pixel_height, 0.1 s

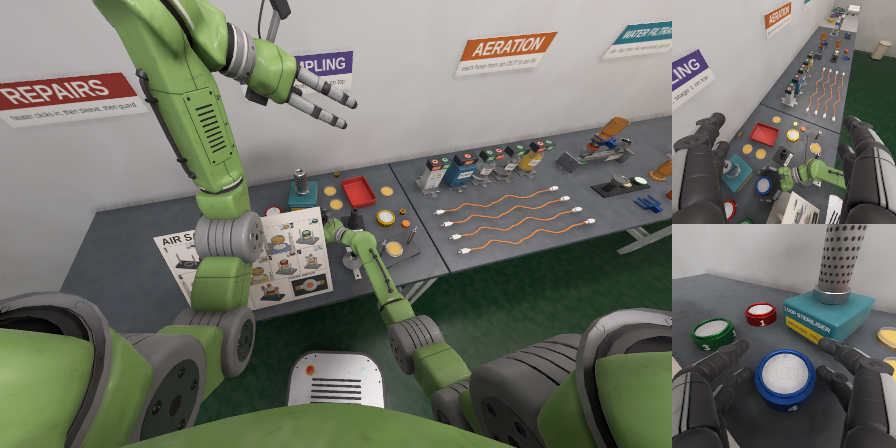R -97 704 499, -73 35 59, 63 0 78, 76, tips 18 -46 146, 18 46 146, -18 46 146, -18 -46 147. L -29 210 442, 65 57 49, 60 0 -80, 126, tips 18 74 147, 18 -74 147, -18 -74 147, -18 74 147. Base. Camera 740, 0 82 57, 100 0 0

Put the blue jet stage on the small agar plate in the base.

R310222034500500500482t500507500i500488500m500488500r500512500 L320096530t500500500i500500500m500500500r500500500 B500500500
